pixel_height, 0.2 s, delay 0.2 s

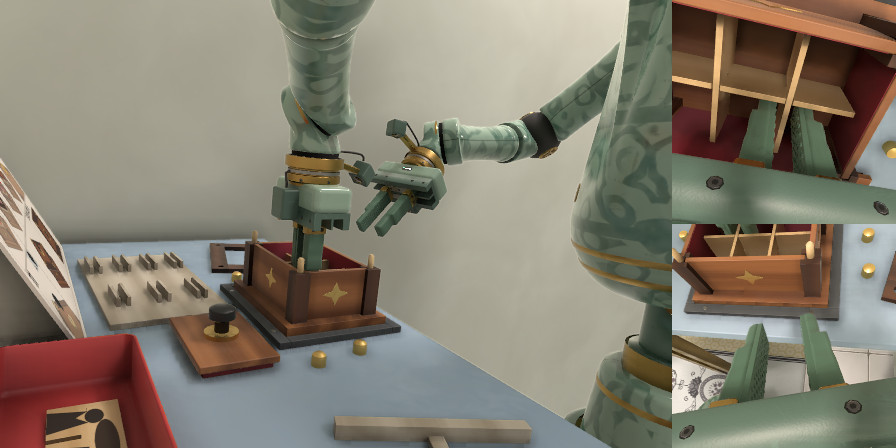R 69 132 753, -55 62 -56, -72 0 70, 26. L -22 182 605, 0 100 0, 49 0 -87, 14. Base. Camera 231, 2 18 98, 100 -9 0

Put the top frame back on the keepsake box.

R372223099 L304270059 B500500500
